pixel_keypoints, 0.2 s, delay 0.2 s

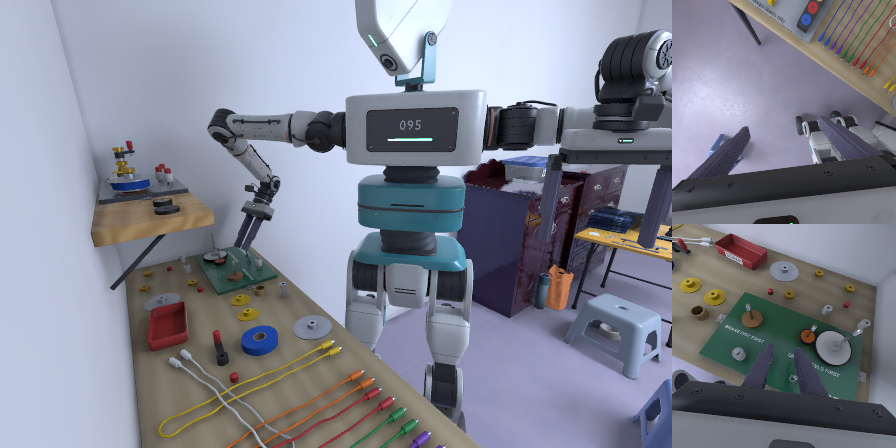R -344 79 1183, -37 91 -18, -76 -18 63, 38. L 417 19 524, 3 95 32, -96 -6 27, 128. Base. Camera 515, -3 -95 -32

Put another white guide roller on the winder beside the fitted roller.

R392491475382540486376534492 L773405500 B500500500
